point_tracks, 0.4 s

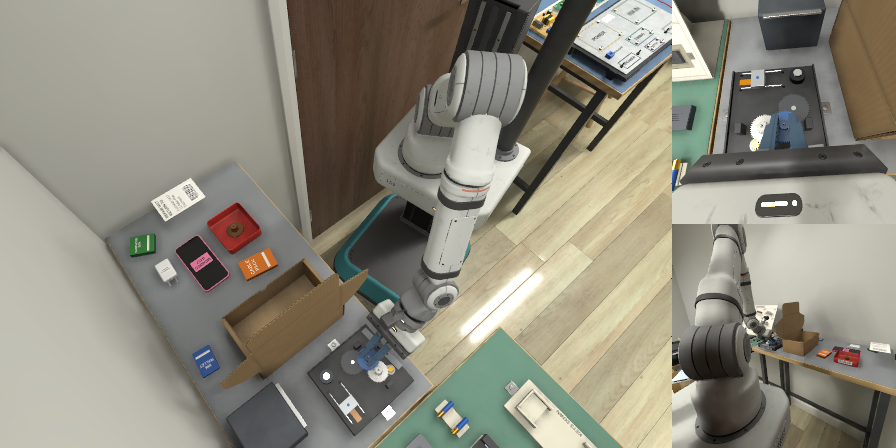R 70 283 893, -54 74 41, -64 -67 37, 13. Camera 1819, 0 -49 -87
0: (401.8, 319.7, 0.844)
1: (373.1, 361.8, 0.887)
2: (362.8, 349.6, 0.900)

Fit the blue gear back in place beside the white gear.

0: (401.8, 319.8, 0.844)
1: (375.5, 364.7, 0.885)
2: (360.6, 346.9, 0.903)
